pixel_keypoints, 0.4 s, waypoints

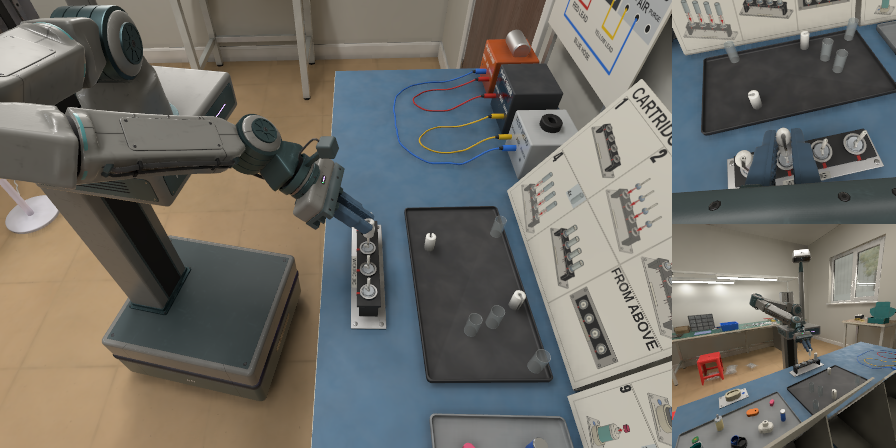R 48 -4 703, 77 51 38, -17 75 -64, 13. Base. Camera 652, -4 -65 -76

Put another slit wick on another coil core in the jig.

R472440505529490499527504511 B500500500
